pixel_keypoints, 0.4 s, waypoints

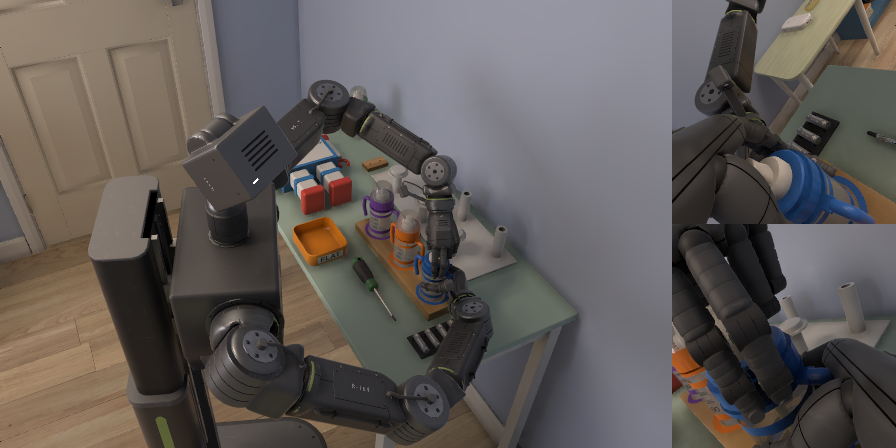R 221 123 1466, -69 -9 72, 66 -50 56, 48, tips 12 10 104, 17 69 105, 3 72 106, -11 73 102, -23 68 92. L 219 79 1431, -1 73 69, -10 -69 72, 75, tips 13 2 105, 20 -85 105, 5 -86 106, -8 -34 55, -18 -33 49. Base. Camera 1147, 0 -74 -67

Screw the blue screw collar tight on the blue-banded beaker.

R638590499588587502600568497t500528494i499488499m501493499r501495500l501497500 L602491500579539488611563509t500492500i500500500m500505500r500500499l500500501 B500500500
